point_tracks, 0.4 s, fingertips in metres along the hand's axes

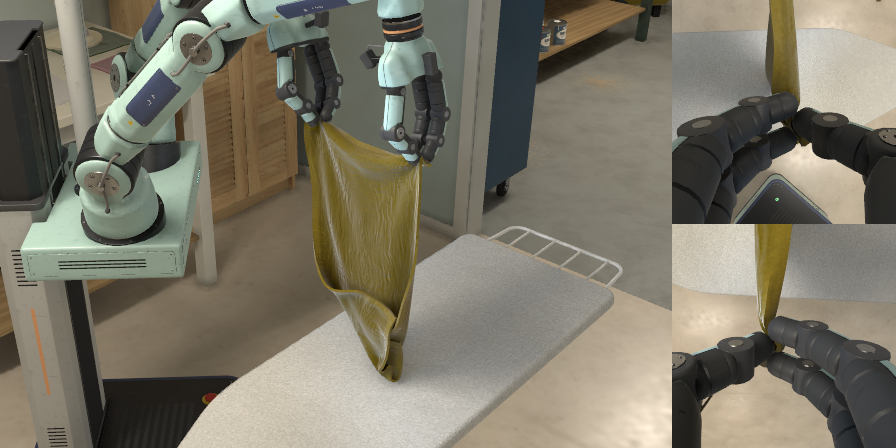R 132 -117 1452, 18 90 40, 67 -41 62, 0, tips 0 -20 174, 15 -3 175, -15 -3 175. L -28 -188 1577, 29 95 7, -69 26 -68, 0, tips 0 19 174, 15 2 176, -15 0 176. Camera 1950, 0 -87 -49
0: (408.9, 72.5, 1.404)
1: (416.2, 149.5, 1.445)
2: (424.0, 144.9, 1.458)
3 thumb: (0.000, -0.020, 0.174)
4 index: (0.015, -0.003, 0.175)
5 middle: (-0.015, -0.003, 0.175)
10: (297.8, 42.5, 1.568)
11: (314.4, 112.6, 1.570)
12: (322.7, 110.5, 1.584)
13 thumb: (0.000, 0.019, 0.174)
14 index: (0.015, 0.002, 0.176)
15 middle: (-0.015, 0.000, 0.176)

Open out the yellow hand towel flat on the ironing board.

0: (403.8, 58.5, 1.395)
1: (414.8, 136.3, 1.434)
2: (422.7, 131.7, 1.446)
3 thumb: (0.000, 0.001, 0.164)
4 index: (0.015, -0.019, 0.165)
5 middle: (-0.015, -0.018, 0.166)
10: (295.1, 30.3, 1.562)
11: (313.1, 99.9, 1.559)
12: (321.5, 98.0, 1.573)
13 thumb: (0.000, 0.011, 0.172)
14 index: (0.015, 0.008, 0.173)
15 middle: (-0.015, 0.005, 0.173)
